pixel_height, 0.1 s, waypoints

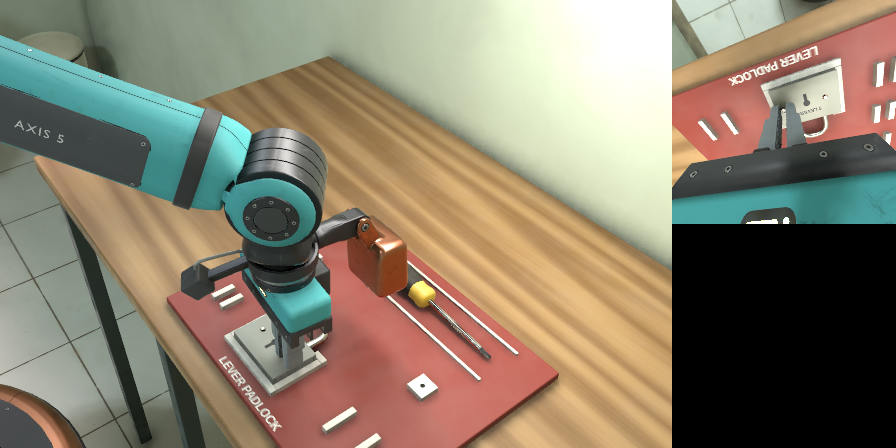R -54 597 494, 0 100 0, -51 0 86, 8. Camera 641, 0 64 76, 100 0 0

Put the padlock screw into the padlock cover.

R288350044499599500492
